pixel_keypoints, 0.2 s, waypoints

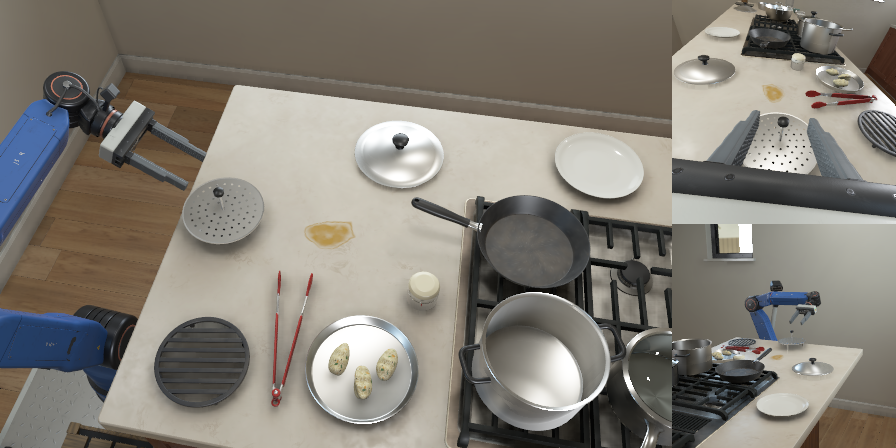R -298 -112 1248, 86 48 16, -33 78 -54, 70. Camera 2017, -1 -57 -82

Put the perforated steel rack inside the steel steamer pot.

R303376502365400498348440505
